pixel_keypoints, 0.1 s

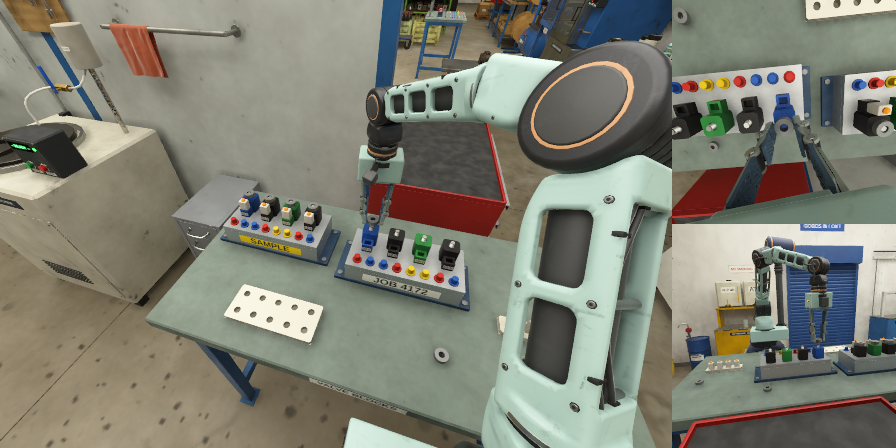R 98 -22 707, -1 73 68, -99 -9 9, 30. Base. Head 17 44. Camera 640, 0 -72 -69

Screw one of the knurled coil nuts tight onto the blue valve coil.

R541429502544489503528486502 B500500500
